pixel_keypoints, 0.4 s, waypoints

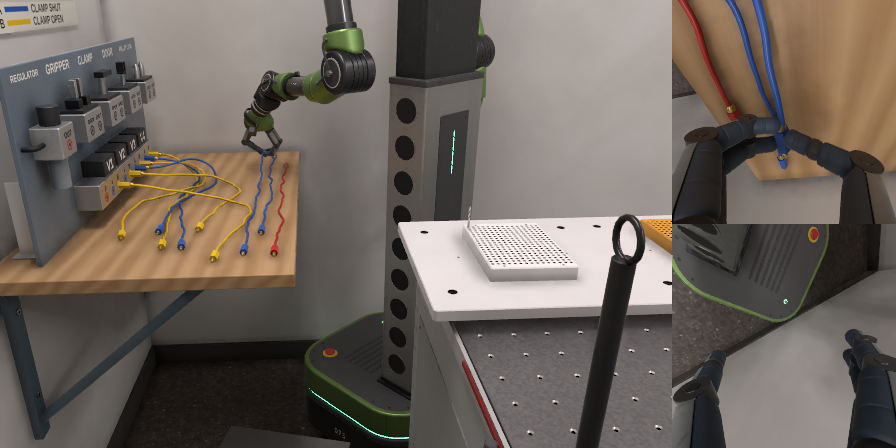R 331 30 1867, -37 80 48, -89 -45 6, 126, tips 0 -75 146, 12 74 147, -12 74 147. L -224 -215 1763, 6 82 57, -97 -8 22, 4, tips 0 9 127, 12 -11 130, -12 -12 132. Base. Camera 1346, -1 -93 -37

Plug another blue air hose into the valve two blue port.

R616468500t500500500i500500500m500500500 L409322457411378459416378463t500486490i500512493m500516490 B500500500
